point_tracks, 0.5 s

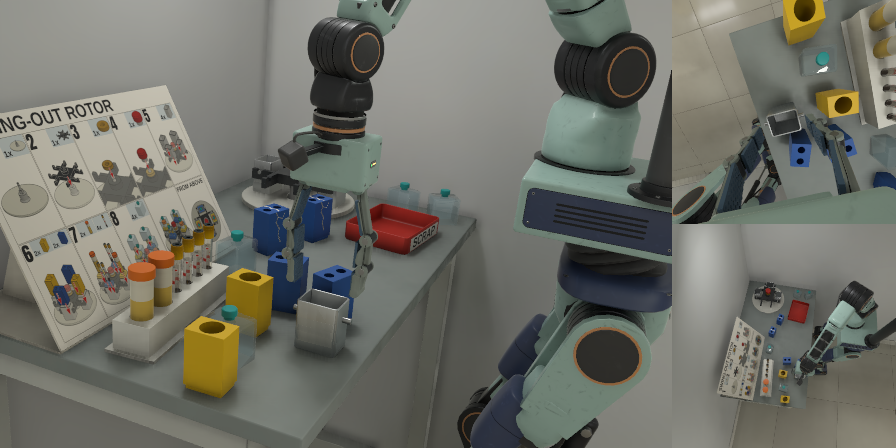R -13 62 910, -9 94 33, -92 -20 34, 74. Base. Camera 468, 9 -94 -33
0: (333.0, 181.6, 0.870)
1: (359.3, 280.2, 0.894)
2: (292.1, 263.3, 0.926)
base: (0.000, 0.000, 0.000)

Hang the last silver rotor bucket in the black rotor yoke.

0: (332.2, 195.2, 0.877)
1: (358.1, 292.9, 0.900)
2: (291.4, 275.6, 0.933)
